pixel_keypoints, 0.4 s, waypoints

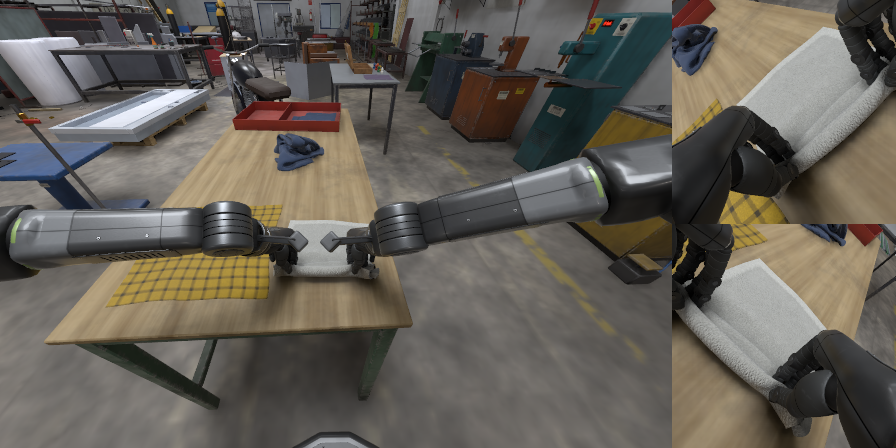R 44 99 531, -7 78 62, -23 -61 75, 3, tips 17 38 125, 22 56 127, 2 56 126, -12 47 120, -28 49 109. L -110 99 531, 7 78 62, -23 61 -76, 3, tips 16 -38 125, 21 -56 127, 4 -57 126, -12 -50 122, -28 -51 109. Base. Camera 1267, 0 -74 -67

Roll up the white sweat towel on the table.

R522478559519551505516547499t505546473i497470485m502487493r500497499l500500500 L445478557452551505455546498t505458476i498527487m501513494r500501499l500501500 B500500500
